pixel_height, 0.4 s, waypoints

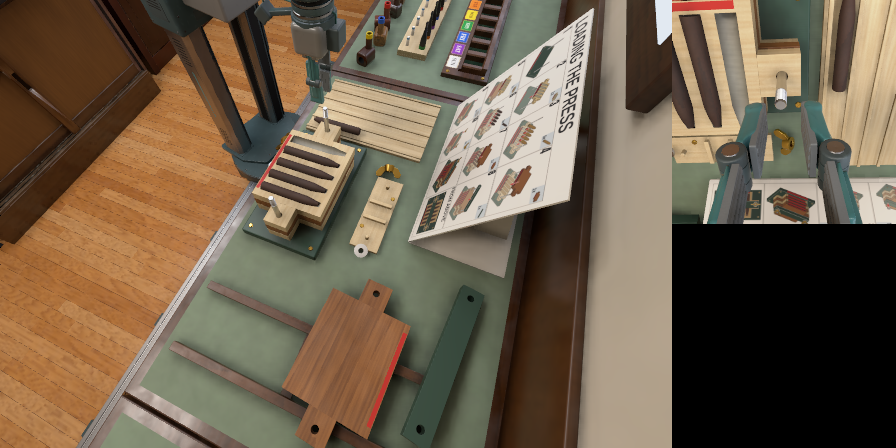R -46 397 492, 0 100 -1, 39 1 92, 23. Base. Camera 580, -4 89 45, 100 4 0

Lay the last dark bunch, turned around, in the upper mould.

R333090122501501500500 B500500500
